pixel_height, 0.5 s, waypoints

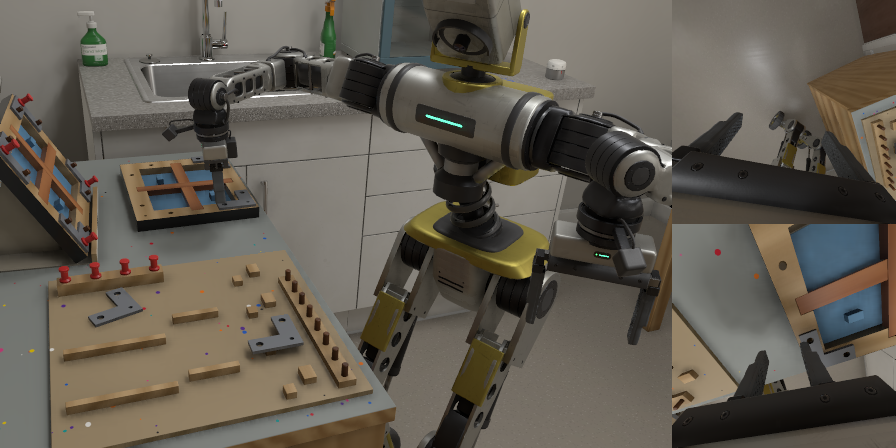R -211 590 1307, 8 100 2, -21 0 98, 45. L 329 467 700, 0 100 0, -96 0 30, 110. Base. Camera 671, 2 45 89, 100 -6 0

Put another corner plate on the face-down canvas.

R169226081499569492500 L581321204 B500500500
